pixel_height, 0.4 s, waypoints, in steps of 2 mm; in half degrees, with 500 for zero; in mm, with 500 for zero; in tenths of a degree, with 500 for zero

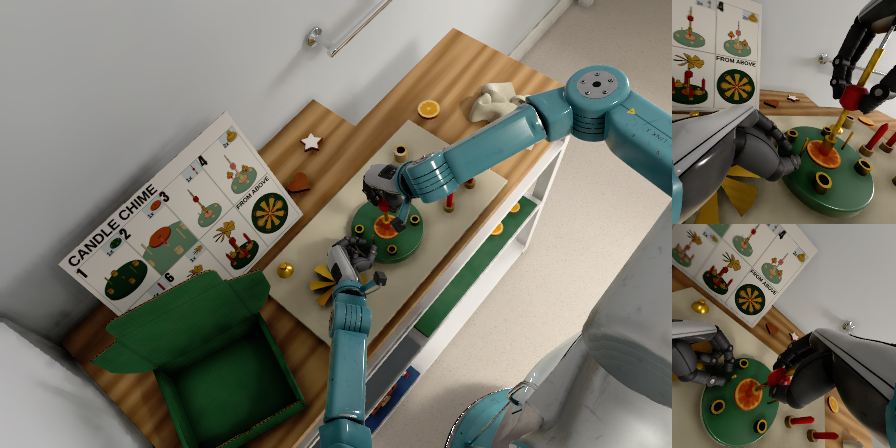R -29 1039 581, -1 100 1, -69 -1 72, 19, tips 12 28 124, 25 61 125, 6 62 125. L -74 1137 532, 51 59 63, 76 2 -65, 3, tips 20 -33 123, 18 -59 123, 6 -44 73. Base. Camera 2027, -11 88 46, 99 12 0

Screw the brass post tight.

R382201494500523499485t512533487i497486495m499483492 L366252435496499500510t495506502i497493502m500500500 B500500500
